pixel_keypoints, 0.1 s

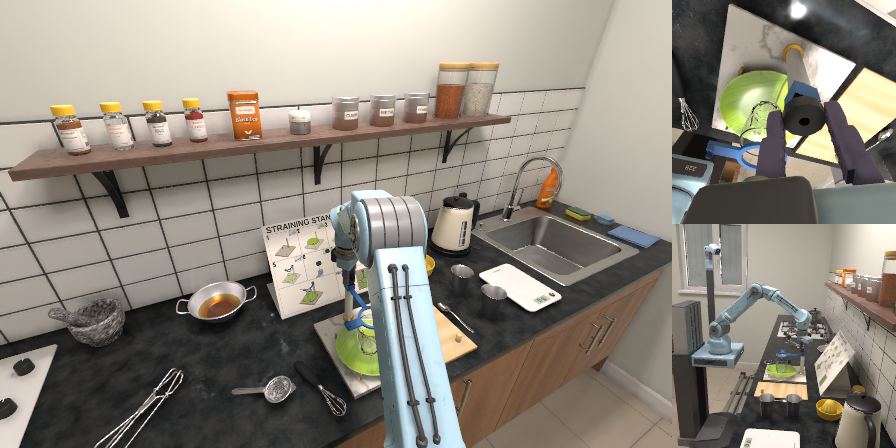R 31 158 867, 0 87 49, 47 -43 77, 32. Base. Camera 731, 0 -88 -48

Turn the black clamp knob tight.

R509526506505581523511578488 B500500500
